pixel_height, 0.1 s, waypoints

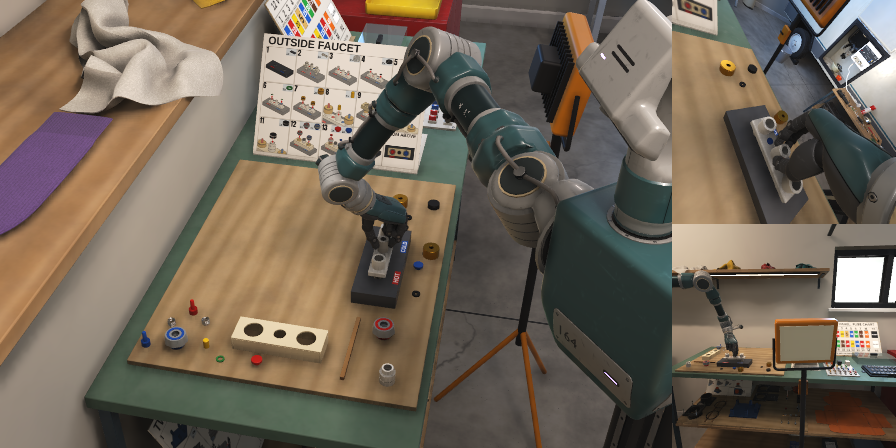R 94 1060 1340, 2 100 1, 90 -2 44, 13, tips 15 32 124, 24 59 125, 6 60 125, -10 43 56, -22 42 51. Base. Camera 1152, 0 60 80, 100 0 0

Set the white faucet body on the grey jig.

R382242087500499500487t500517495i499495499m500490495r500500500l500500500 B500500499
